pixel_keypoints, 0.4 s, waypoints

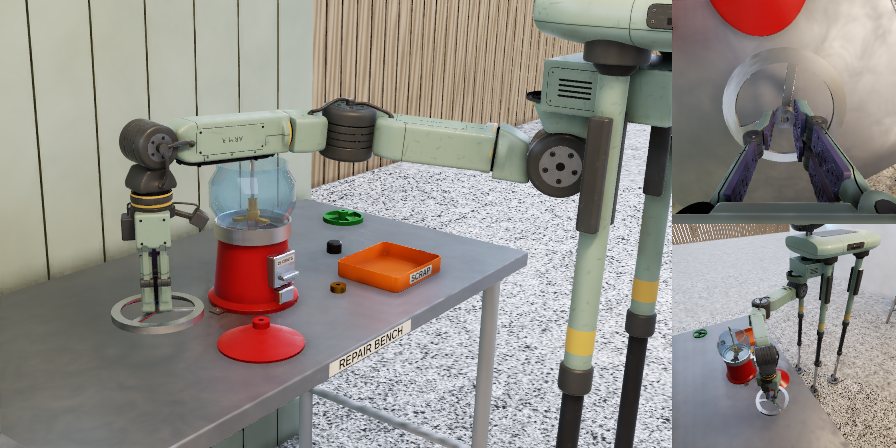R -282 114 1399, -1 95 30, 19 30 -94, 22. Base. Camera 645, 2 -95 -30

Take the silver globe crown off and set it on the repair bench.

R311567500314668494314678508 B500500500
